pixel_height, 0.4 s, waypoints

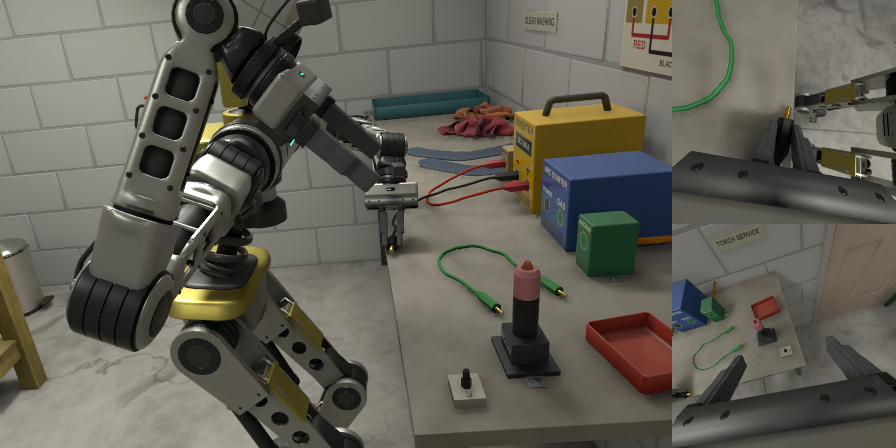R 18 148 545, 70 71 -7, -10 0 -100, 110. L 74 460 1027, -9 83 -55, -99 0 15, 20. Base. Camera 480, -4 37 93, 100 10 0

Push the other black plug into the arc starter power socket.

R366159332 L404226049500482500480
